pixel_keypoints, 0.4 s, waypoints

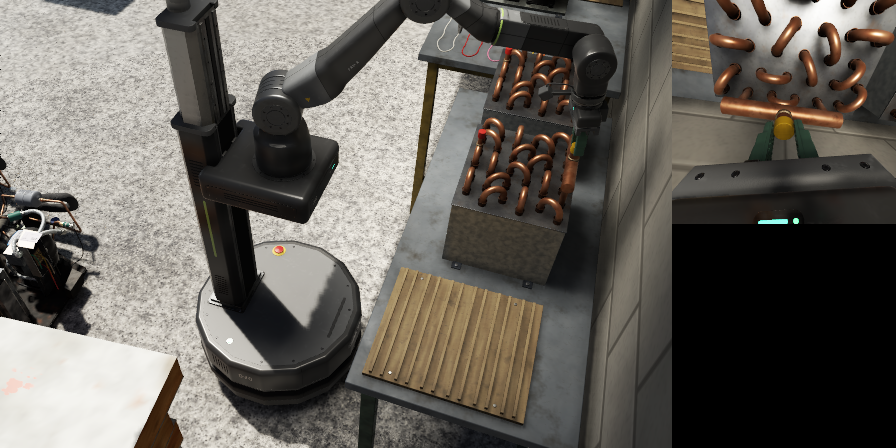R 549 -177 1442, 12 69 72, 10 -73 68, 26. Base. Camera 1254, 0 -68 -73

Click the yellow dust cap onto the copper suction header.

R747318502740397498736370505 B500500500
